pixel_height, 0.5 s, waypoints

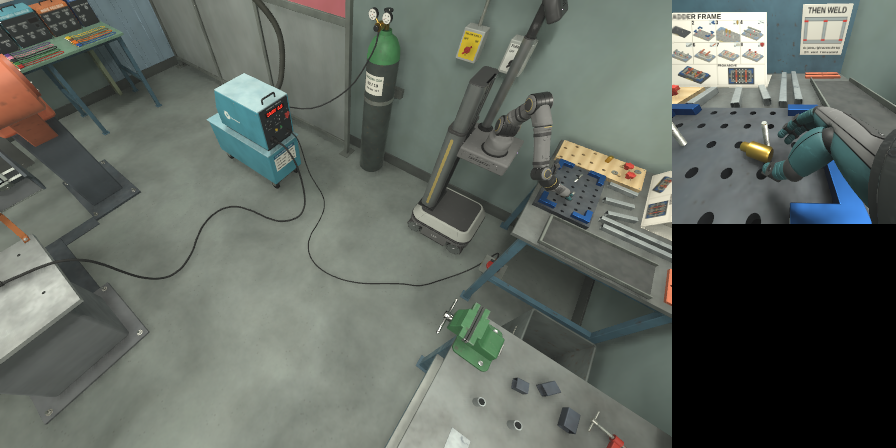R 1110 1084 910, 60 71 37, 53 0 -85, 40, tips 12 13 105, 18 66 105, 3 66 105. Base. Camera 1325, -1 83 56, 100 2 0

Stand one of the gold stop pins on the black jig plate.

R560192220500504500499t500500500i500500500m500500500 B500500500
